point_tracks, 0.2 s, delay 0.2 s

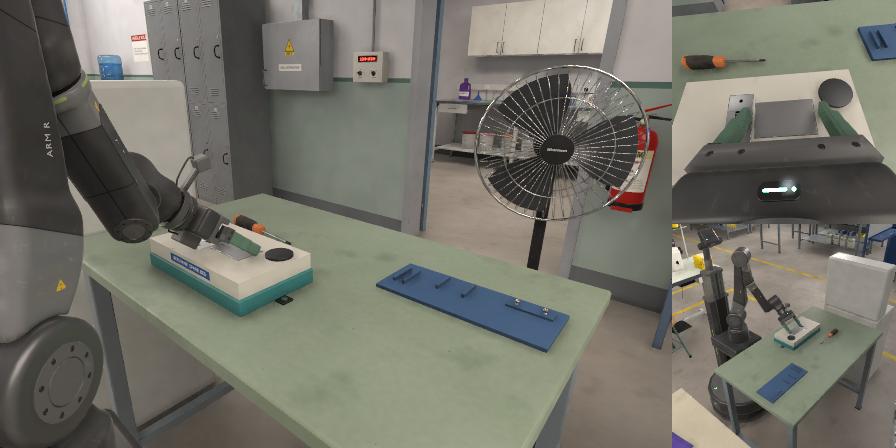R -189 33 789, 51 41 76, 75 21 -62, 97. Base. Camera 371, 1 -94 -33
0: (183.5, 213.3, 0.698)
1: (215.7, 233.3, 0.825)
2: (253.8, 248.4, 0.752)
base: (0.000, 0.000, 0.000)

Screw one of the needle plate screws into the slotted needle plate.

0: (184.3, 210.0, 0.697)
1: (215.4, 230.1, 0.826)
2: (256.1, 245.9, 0.748)
